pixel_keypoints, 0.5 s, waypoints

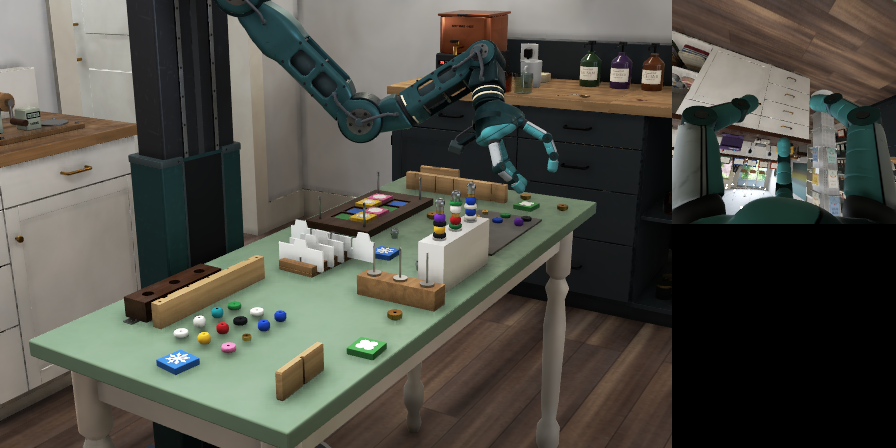R 364 -88 1608, 53 85 3, 63 -41 66, 69, tips 0 -43 152, 37 21 152, -37 22 153. Base. Camera 644, -2 -95 -30

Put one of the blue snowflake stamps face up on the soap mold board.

R648410433669516449712468395t500500501i500500500m500500500 B500500500
